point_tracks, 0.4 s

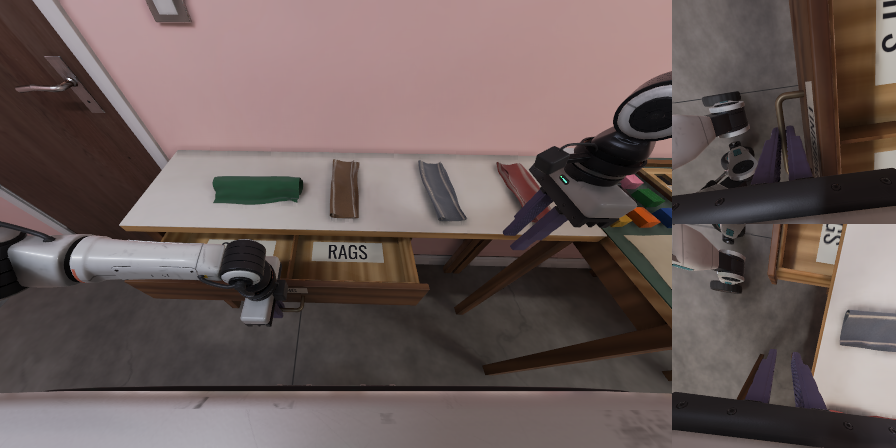R 365 27 453, 0 61 79, 2 -79 61, 24. L -145 217 564, 0 60 80, 2 -80 60, 10. Base. Head 0 52. Camera 1276, 0 -61 -79
0: (562.8, 194.1, 0.359)
1: (520.5, 245.8, 0.440)
2: (510.2, 227.8, 0.467)
10: (265.3, 292.4, 0.468)
11: (278.3, 303.2, 0.572)
12: (276.3, 315.4, 0.555)
base: (0.000, 0.000, 0.000)
head: (0.000, 0.909)

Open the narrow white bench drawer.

0: (562.9, 194.1, 0.358)
1: (520.6, 245.9, 0.439)
2: (510.3, 227.8, 0.467)
10: (263.5, 301.9, 0.456)
11: (276.6, 314.7, 0.556)
12: (275.0, 323.3, 0.544)
